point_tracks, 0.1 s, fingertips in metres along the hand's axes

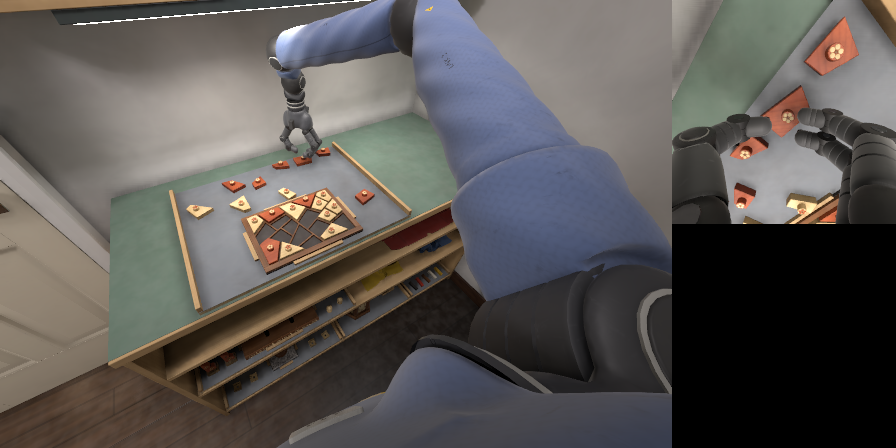R -136 -278 1023, 0 68 73, 92 29 -27, 28, tips 0 -26 159, 15 25 160, -15 25 160. Base. Camera 1434, 0 -69 -73
0: (297.2, 123.1, 0.935)
1: (295.1, 151.1, 1.030)
2: (305.9, 153.7, 1.017)
3 thumb: (0.000, -0.026, 0.159)
4 index: (0.015, 0.025, 0.160)
5 middle: (-0.015, 0.025, 0.160)
base: (0.000, 0.000, 0.000)

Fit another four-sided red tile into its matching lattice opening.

0: (297.7, 124.6, 0.940)
1: (296.0, 152.4, 1.034)
2: (305.9, 154.8, 1.022)
3 thumb: (0.000, -0.022, 0.159)
4 index: (0.015, 0.021, 0.160)
5 middle: (-0.015, 0.021, 0.160)
